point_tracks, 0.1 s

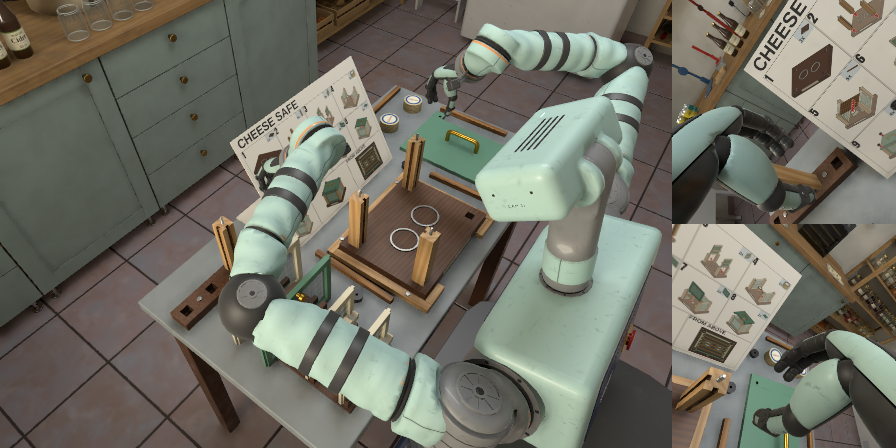R 228 -260 1069, 0 66 75, -46 -67 58, 41, tips 13 13 104, 20 66 105, 5 66 105. L -110 -56 964, -6 71 70, 80 46 -39, 42, tips 12 -12 105, 20 -66 106, 5 -67 105. Base. Camera 917, 0 -65 -76
0: (448.7, 53.3, 0.978)
1: (447.5, 111.2, 1.051)
2: (431.2, 96.6, 1.086)
3: (0.013, 0.013, 0.104)
4: (0.020, 0.066, 0.105)
5: (0.005, 0.066, 0.105)
10: (278.1, 144.8, 0.879)
11: (291.2, 201.7, 0.952)
12: (267.5, 187.9, 0.976)
13: (0.012, -0.012, 0.105)
14: (0.020, -0.066, 0.106)
15: (0.005, -0.067, 0.105)
base: (0.000, 0.000, 0.000)

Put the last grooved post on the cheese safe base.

0: (448.6, 53.3, 0.978)
1: (447.4, 111.2, 1.051)
2: (431.1, 96.5, 1.087)
3: (0.013, 0.012, 0.104)
10: (241.9, 152.2, 0.870)
11: (260.4, 207.7, 0.945)
12: (237.2, 193.7, 0.970)
13: (0.013, -0.012, 0.105)
15: (0.005, -0.066, 0.105)
